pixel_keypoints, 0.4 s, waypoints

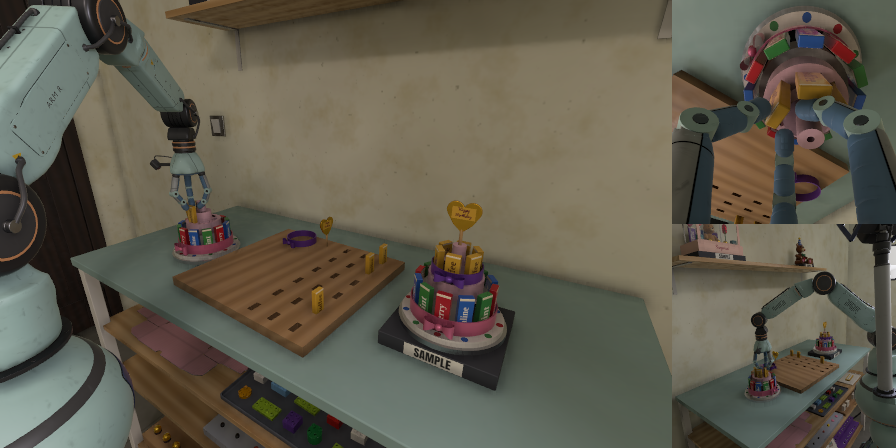R -417 -58 972, 0 95 32, 52 -27 81, 25, tips 0 -21 146, 17 10 146, -17 10 146. Base. Camera 1286, 0 -94 -34

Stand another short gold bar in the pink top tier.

R351396491349461486365455496t500496500i506503500m496502500
